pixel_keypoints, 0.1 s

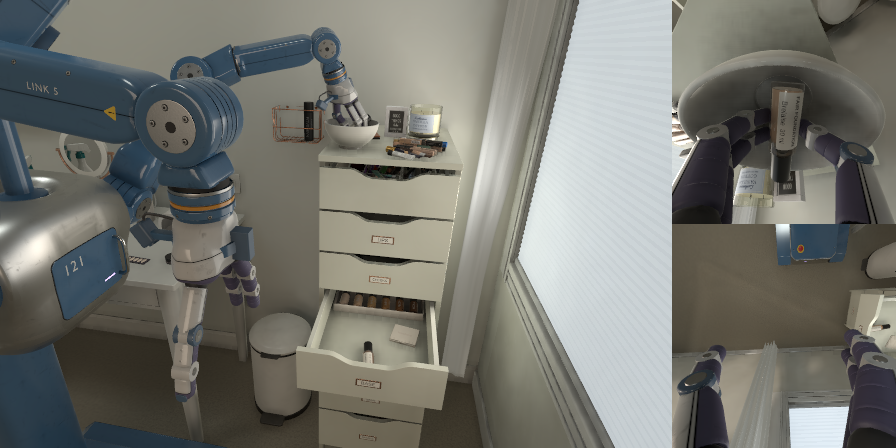R -131 122 440, -2 91 41, 17 -40 90, 126, tips 0 -75 146, 12 74 147, -12 74 147. L 47 -259 1084, 31 72 62, -64 -33 70, 25, tips 0 21 145, 12 -20 146, -12 -20 146. Camera 760, 2 -91 -41

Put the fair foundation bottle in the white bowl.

R372518501350735501408606500 L503299501510357503522362498t500502500i500498500m500498500
